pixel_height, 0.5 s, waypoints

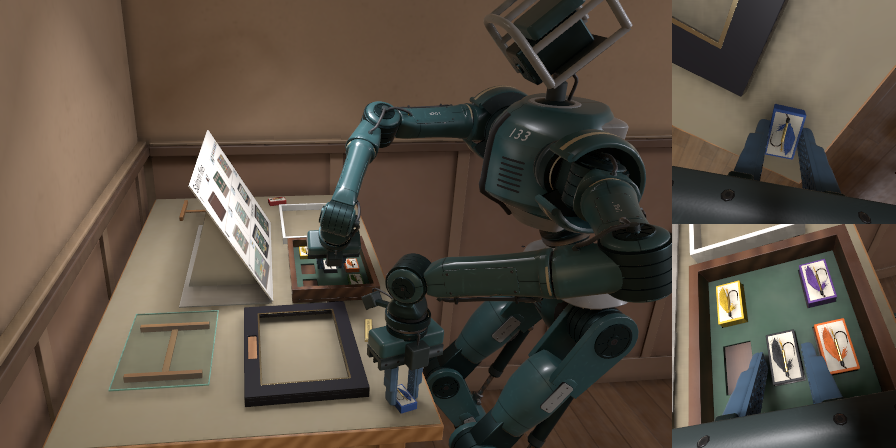R -3 618 1202, -7 78 62, 99 0 11, 36. L 117 629 769, 0 100 -1, 92 1 40, 29. Base. Camera 648, 1 40 92, 100 -2 0

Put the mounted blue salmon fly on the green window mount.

R328248062499500500500 L400372054501496500471 B500500500
